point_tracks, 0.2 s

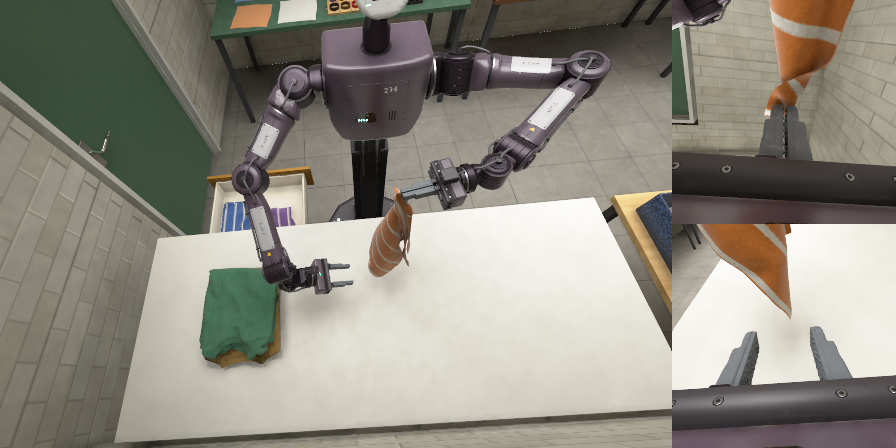R 41 176 1099, 94 -1 33, 17 87 -46, 49. L 167 -71 746, -97 25 3, 21 88 -42, 2. Base. Camera 2014, -9 -45 -89
0: (313.4, 275.9, 1.060)
1: (345.0, 264.4, 1.115)
2: (348.7, 283.1, 1.084)
10: (455.5, 180.1, 0.742)
11: (407.1, 196.7, 0.741)
12: (404.2, 188.9, 0.750)
base: (0.000, 0.000, 0.000)

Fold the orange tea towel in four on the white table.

0: (313.2, 275.5, 1.060)
1: (344.7, 264.1, 1.116)
2: (348.4, 282.8, 1.085)
10: (455.4, 179.3, 0.742)
11: (406.8, 195.7, 0.741)
12: (404.2, 188.5, 0.749)
